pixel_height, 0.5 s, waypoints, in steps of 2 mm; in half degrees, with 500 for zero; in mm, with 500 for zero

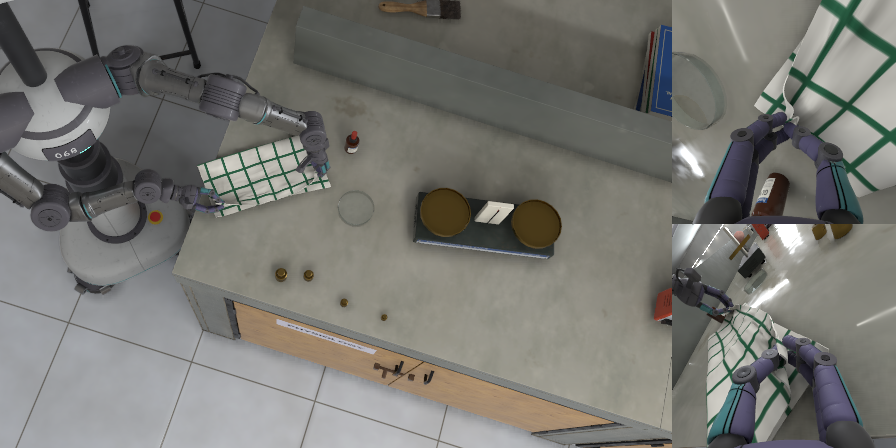R -128 1744 593, 93 34 -10, -28 54 -80, 0, tips 0 -4 98, 8 4 98, -8 4 98. L 113 1739 683, 18 96 -20, -71 27 65, 0, tips 0 5 96, 8 -3 97, -8 1 96. Camera 2622, 8 95 30, 100 -9 0

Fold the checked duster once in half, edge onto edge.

R218202439500500500520t500487497i500511498m500512498 L319170441500500500520t500511500i500487499m500484501
